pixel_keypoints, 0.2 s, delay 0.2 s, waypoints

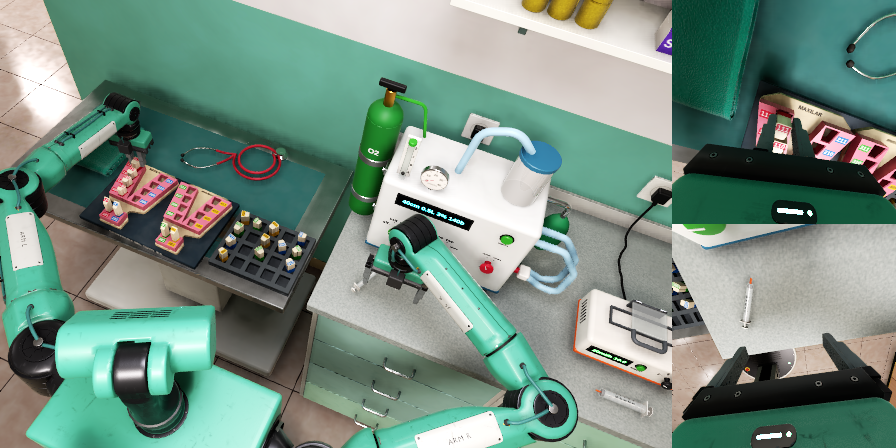R 126 145 1138, -11 58 81, 93 36 -13, 110. L -594 -189 1507, -12 56 82, 97 25 -3, 23. Camera 1248, 11 -58 -81

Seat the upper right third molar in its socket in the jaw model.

R565553500 L294367507309411506298407506
